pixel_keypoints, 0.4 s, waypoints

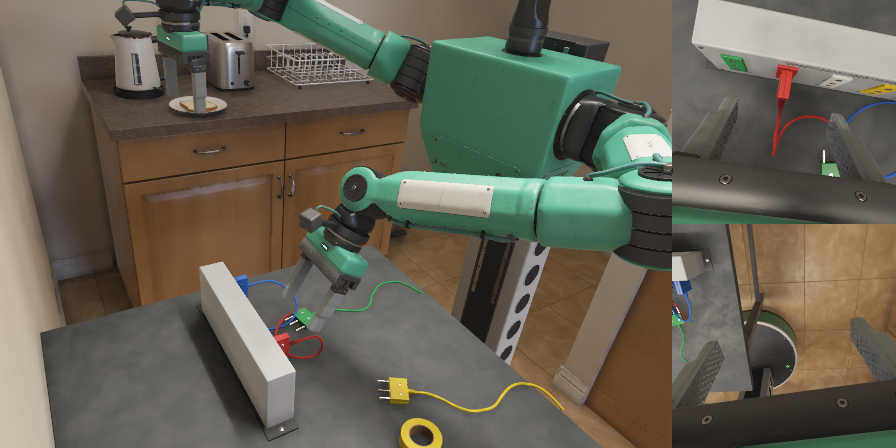R -282 -238 936, -8 86 50, -62 -43 65, 110. L -52 131 788, -49 85 19, -52 -46 72, 77. Camera 638, 8 -86 -50

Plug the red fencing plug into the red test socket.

R345209500365324500336297500 L516472470459539487499608453
